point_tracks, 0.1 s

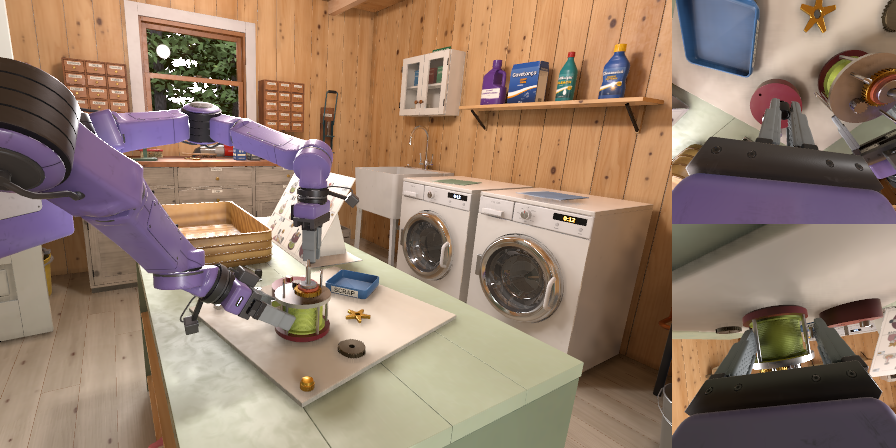R -115 171 741, 68 47 56, -53 -22 82, 80. L -55 70 860, -3 97 23, -33 21 -92, 14. Base. Camera 394, 4 -97 -23
0: (223.9, 287.5, 0.673)
1: (286.8, 321.6, 0.700)
2: (266.1, 300.8, 0.782)
10: (311.7, 201.6, 0.833)
11: (307.6, 256.0, 0.845)
12: (313.6, 251.7, 0.876)
base: (0.000, 0.000, 0.000)

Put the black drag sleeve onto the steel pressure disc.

0: (224.0, 287.5, 0.673)
1: (285.7, 320.6, 0.704)
2: (267.2, 301.8, 0.778)
10: (311.0, 189.0, 0.764)
11: (307.8, 247.5, 0.782)
12: (311.6, 245.0, 0.801)
